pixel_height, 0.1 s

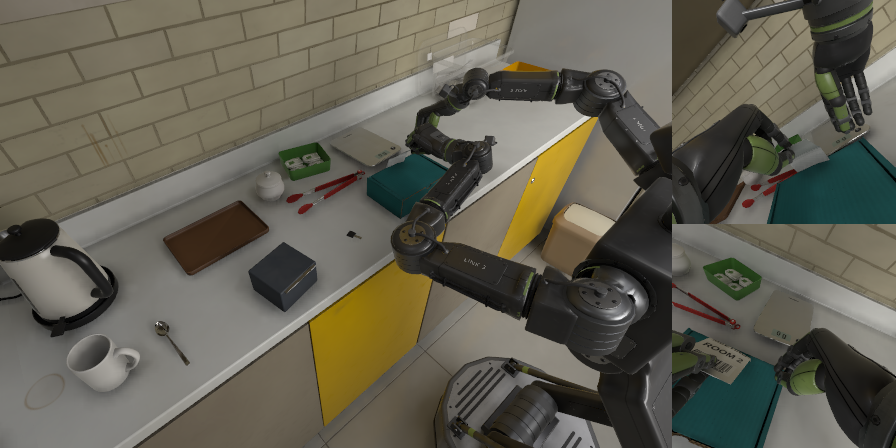R 251 620 1004, -20 95 -26, -62 8 78, 0, tips 15 43 124, 21 53 126, 4 50 125, -12 51 122, -28 53 110. L 205 586 917, -43 74 51, 47 67 -58, 0, tips 16 -38 124, 17 -51 125, 6 -44 69, -10 -41 61, -21 -40 55. Base. Camera 747, -2 69 72, 100 3 0

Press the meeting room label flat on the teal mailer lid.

R421140127500500500500t501503499i499498499m500499500r500500500l500500500 L415154142500500500501t500498499i500505499m500500500r500500500l500500500 B500500500
